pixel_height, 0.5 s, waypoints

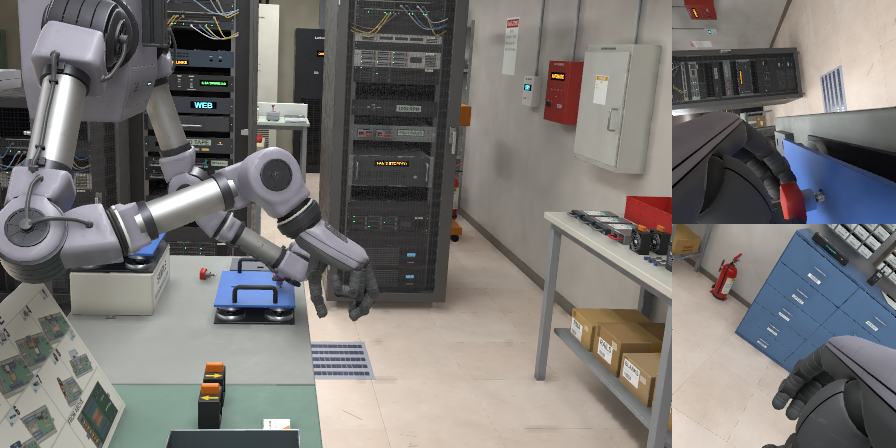R 19 366 1006, 0 100 0, 100 0 6, 31, tips 15 24 125, 22 69 125, 5 69 125, -11 40 66, -27 37 59. L -120 583 1840, -70 59 41, -49 3 -87, 27, tips 15 -26 124, 22 -67 125, 5 -67 125, -12 -43 56, -28 -40 51. Base. Camera 668, 1 23 97, 100 -4 0

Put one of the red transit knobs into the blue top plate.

R338308303500500500501t500500500i500501500m500500500r500500499l500500500 L281275084500500500485t506462483i498523492m500518492r500500500l500500500
